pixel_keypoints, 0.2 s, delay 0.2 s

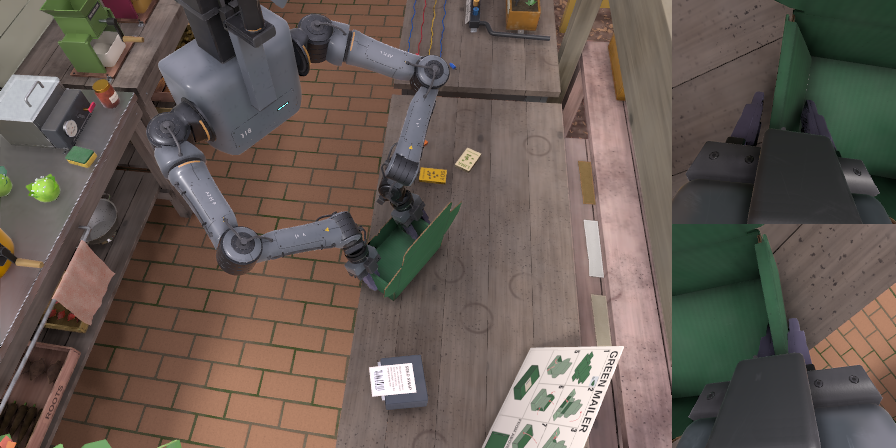R 117 179 1514, 41 70 58, -66 67 -35, 14. L 268 17 1588, 50 62 60, -64 73 -23, 50. Base. Camera 1408, -9 -53 -85

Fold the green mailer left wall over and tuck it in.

R521547503540582501535591503 L568470504580511507586500501 B500500500
